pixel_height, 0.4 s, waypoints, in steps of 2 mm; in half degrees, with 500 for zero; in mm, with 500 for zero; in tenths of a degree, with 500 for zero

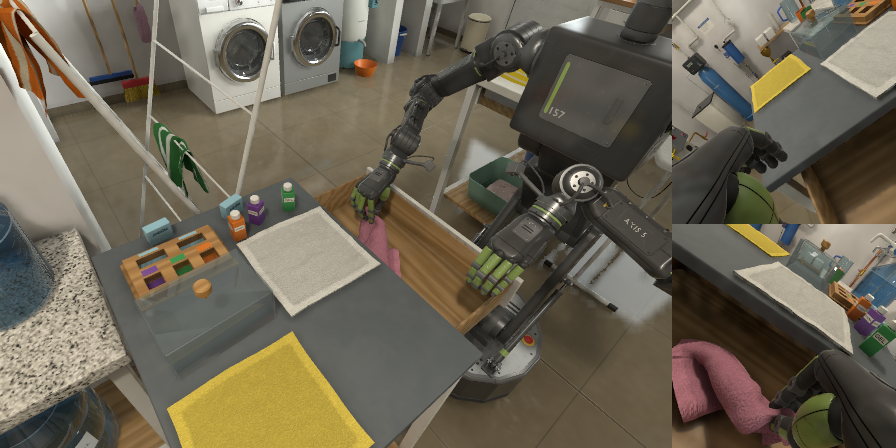R 139 689 741, -4 98 -20, -75 -16 -64, 1, tips 13 37 125, 22 52 126, 2 54 126, -12 47 121, -27 66 109. L 330 557 456, -13 99 -6, 80 14 59, 71, tips 15 -4 124, 21 -90 125, 4 -90 125, -13 -91 122, -28 -92 108. Base. Camera 1495, 4 70 72, 100 -6 0

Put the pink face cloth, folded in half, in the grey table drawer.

R366215393503499497499t507540479i496475488m502487493r500501500l500500500 L485271469500500500499t500500500i501500500m500500500r500500500l501501500 B500500500
